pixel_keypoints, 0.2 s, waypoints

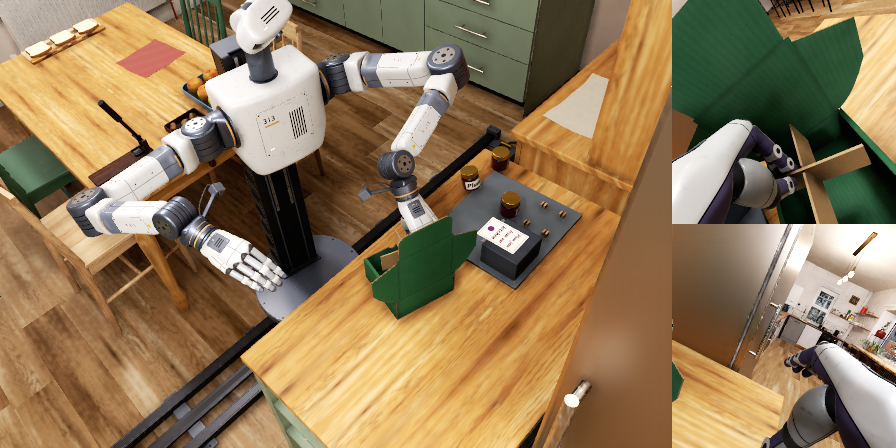R -147 102 1190, 63 61 47, 55 7 -83, 96, tips 15 -12 123, 21 106 124, 4 106 125, -13 107 122, -28 104 102. L 204 57 1452, 12 66 74, -46 -62 63, 0, tips 15 -39 125, 24 -50 126, 7 -53 125, -10 -43 56, -22 -42 51. Base. Camera 1288, -12 -66 -74

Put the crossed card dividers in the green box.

R389520500t500500500i500500500r500500500l500500500 L578488506577533504581539504t503484494i498505498m499507497r500500500l500500500
